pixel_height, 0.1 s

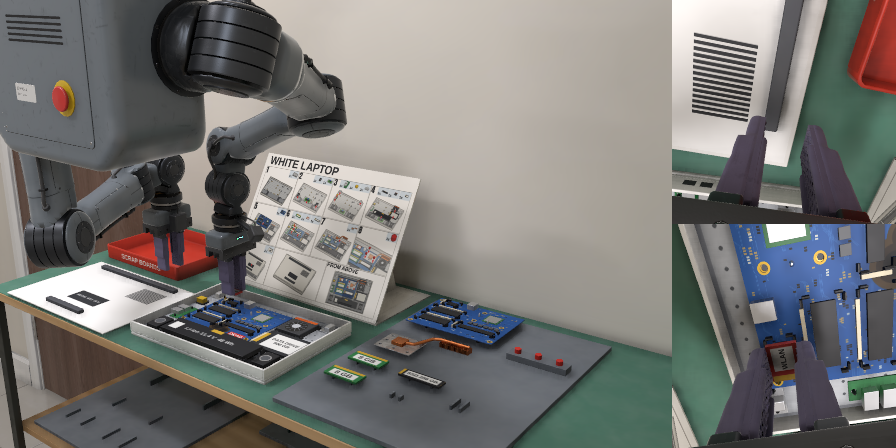R -219 613 1556, 0 100 0, -61 0 -79, 21. L -366 598 1669, 0 100 0, 63 0 78, 28. Base. Camera 671, -1 30 95, 100 2 0

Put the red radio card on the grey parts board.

R242286069500500500479 L187265071499500500500 B500500500
